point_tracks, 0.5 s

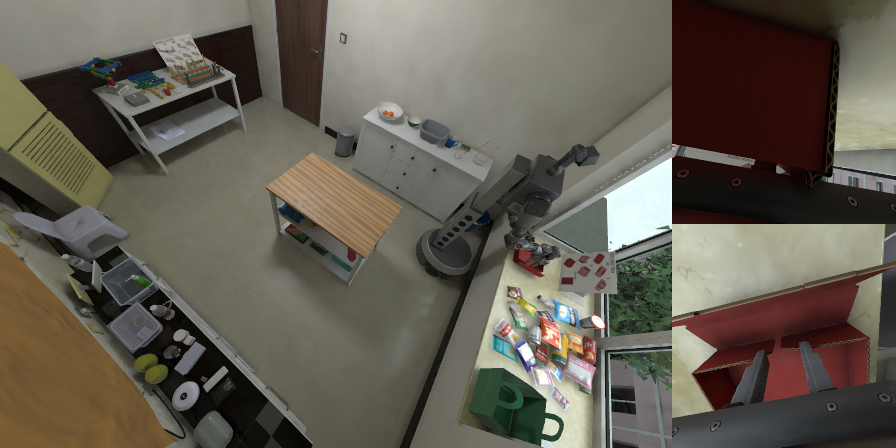R 1579 322 1826, -11 54 83, -81 -53 24, 38. L 1695 206 1954, 54 76 36, 57 -64 51, 13. Base. Camera 2180, 12 -54 -83
0: (541.6, 256.3, 1.726)
1: (532.3, 264.6, 1.819)
2: (525.1, 260.5, 1.833)
10: (526.2, 236.5, 1.910)
11: (529.5, 245.3, 1.962)
12: (529.1, 248.0, 1.945)
base: (0.000, 0.000, 0.000)

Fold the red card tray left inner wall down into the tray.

0: (540.5, 257.0, 1.733)
1: (531.3, 265.3, 1.826)
2: (524.0, 261.1, 1.840)
10: (524.9, 236.8, 1.921)
11: (528.4, 246.0, 1.970)
12: (527.9, 248.2, 1.956)
